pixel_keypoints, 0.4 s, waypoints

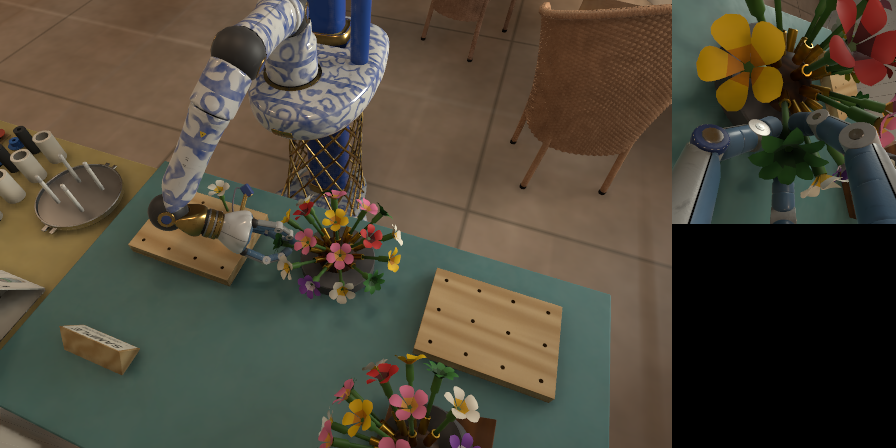R -105 45 925, 88 27 38, 26 39 -88, 8, tips 0 -11 145, 13 5 145, -11 5 145. Base. Camera 867, -1 -59 -81

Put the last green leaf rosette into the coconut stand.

R399508501451525505453535498t500496500i503502499m496502500 B500499500
